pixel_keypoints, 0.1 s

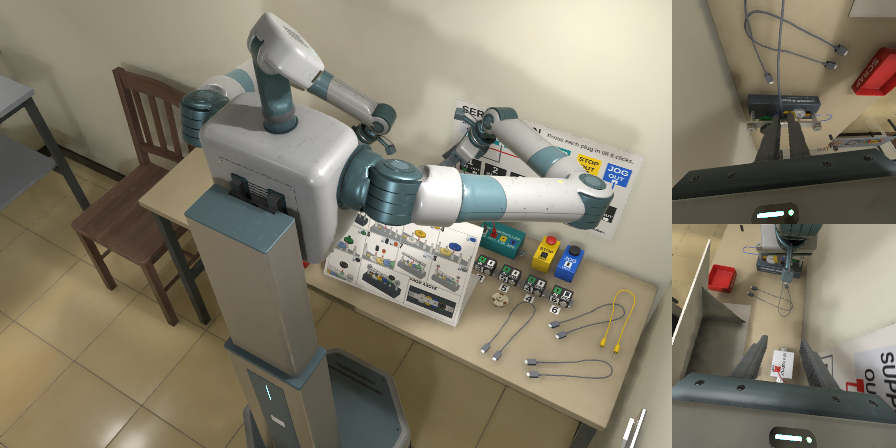R 303 -172 1803, -42 33 85, 53 -66 52, 60. L 6 -197 2005, -48 40 78, -35 73 -59, 14. Base. Camera 1528, -8 -65 -75

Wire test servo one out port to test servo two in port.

R628382501597424500611395502 L510346474496386479499379475 B500500500
